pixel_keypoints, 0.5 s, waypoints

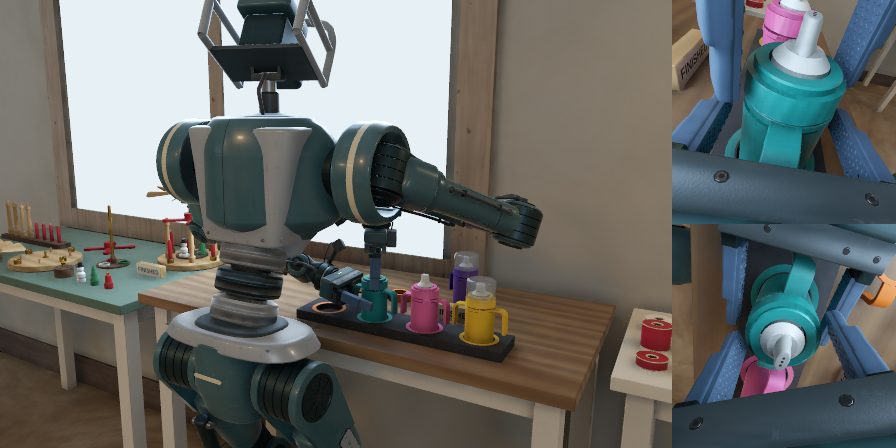R 87 123 1298, 0 98 19, 9 -19 98, 70. L 92 168 1302, 83 30 -48, -54 18 -82, 82. Base. Camera 483, 0 -98 -19

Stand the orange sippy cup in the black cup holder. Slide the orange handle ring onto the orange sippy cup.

R538467501542556498532539506 L478564516508608522530590521 B500500500
